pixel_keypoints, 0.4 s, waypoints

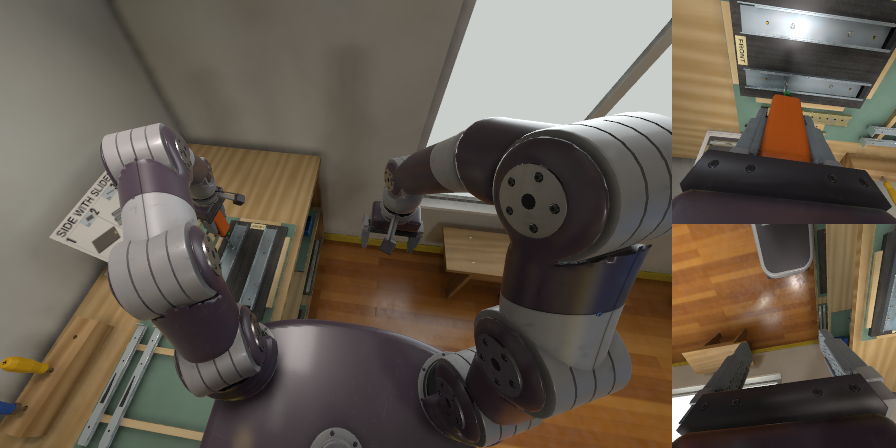R 120 44 639, 0 56 83, -99 -12 8, 94. L -361 -5 827, -14 52 84, -22 81 -54, 46. Base. Camera 888, 0 -56 -83

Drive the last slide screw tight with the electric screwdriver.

R559480501 L371466512378512514386488508 B500500500
